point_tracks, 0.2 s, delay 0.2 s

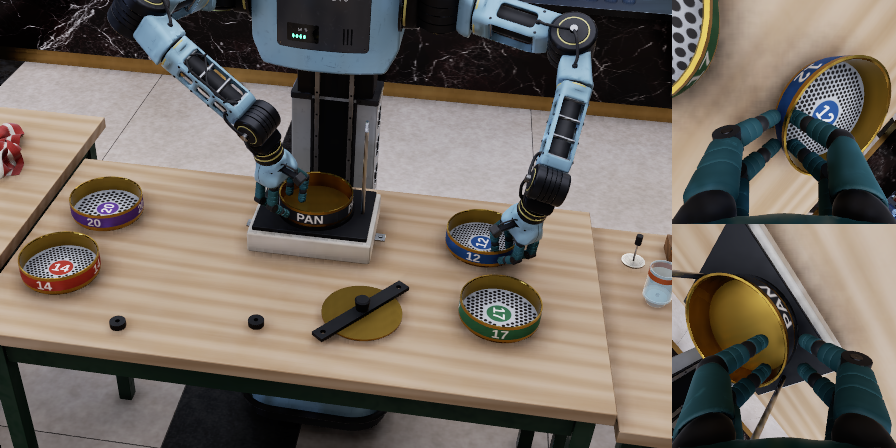R -100 -47 1834, 21 64 74, -68 64 -36, 31, tips 18 -24 130, 19 23 131, -19 23 131, -19 -23 130. L 351 57 1838, -20 59 78, -47 -76 45, 6, tips 19 11 131, 19 -11 131, -19 -11 131, -19 11 131. Base. Camera 1145, 3 -81 -58
0: (270.7, 159.5, 1.745)
1: (294.7, 192.2, 1.843)
2: (277.5, 207.7, 1.824)
3: (0.018, -0.024, 0.130)
4: (0.019, 0.023, 0.131)
5: (-0.019, 0.023, 0.131)
6: (-0.019, -0.023, 0.130)
10: (527.0, 216.3, 1.744)
11: (501.7, 245.8, 1.844)
12: (508.8, 255.7, 1.833)
13: (0.019, 0.011, 0.131)
14: (0.019, -0.011, 0.131)
15: (-0.019, -0.011, 0.131)
16: (-0.019, 0.011, 0.131)
base: (0.000, 0.000, 0.000)

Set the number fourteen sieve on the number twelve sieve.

0: (252.0, 158.9, 1.718)
1: (271.1, 188.8, 1.825)
2: (258.1, 206.9, 1.800)
3: (0.018, -0.024, 0.131)
4: (0.019, 0.024, 0.131)
5: (-0.019, 0.024, 0.131)
6: (-0.019, -0.024, 0.131)
10: (526.5, 218.7, 1.748)
11: (502.2, 249.4, 1.847)
12: (507.6, 256.9, 1.838)
13: (0.019, 0.002, 0.128)
14: (0.019, 0.002, 0.126)
15: (-0.019, 0.002, 0.126)
16: (-0.019, -0.002, 0.126)
